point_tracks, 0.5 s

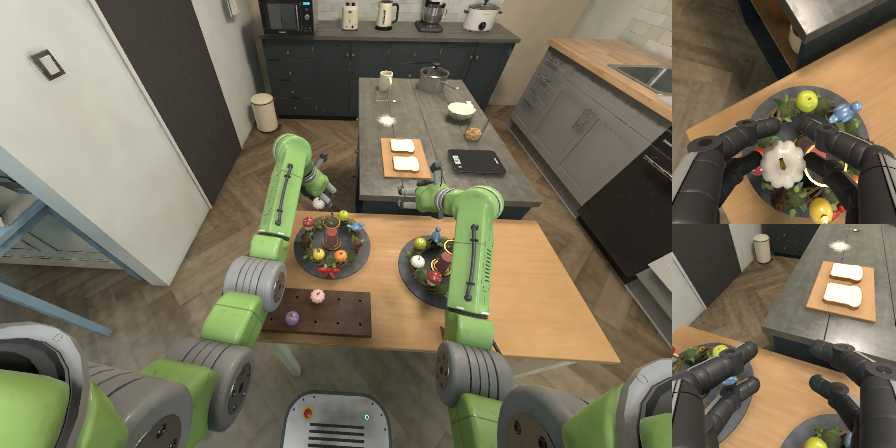R 224 -93 731, -24 -24 94, 96 -23 19, 45, tips 18 -30 146, 18 31 146, -18 32 147, -18 -31 146. L -45 -90 812, 24 32 92, 83 43 -36, 15, tips 18 20 144, 18 -11 143, -18 -28 147, -18 27 147. Base. Head 3 50. Camera 1593, 0 -63 -77
0: (435.5, 197.2, 0.618)
1: (400.3, 193.9, 0.725)
2: (420.1, 189.4, 0.737)
3: (0.018, -0.030, 0.146)
4: (0.018, 0.031, 0.146)
5: (-0.018, 0.032, 0.147)
6: (-0.018, -0.031, 0.146)
10: (309.4, 178.2, 0.702)
11: (325.7, 197.8, 0.806)
12: (317.1, 193.7, 0.819)
13: (0.018, 0.020, 0.144)
14: (0.018, -0.011, 0.143)
15: (-0.018, -0.028, 0.147)
16: (-0.018, 0.027, 0.147)
base: (0.000, 0.000, 0.000)
head: (0.050, 0.881)

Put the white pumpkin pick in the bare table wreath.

0: (435.5, 197.1, 0.618)
1: (400.2, 193.9, 0.725)
2: (420.1, 189.4, 0.737)
3: (0.018, -0.031, 0.146)
10: (316.6, 187.3, 0.788)
11: (328.6, 202.3, 0.897)
12: (320.0, 199.6, 0.906)
13: (0.018, 0.021, 0.145)
15: (-0.018, -0.013, 0.143)
16: (-0.018, 0.013, 0.143)
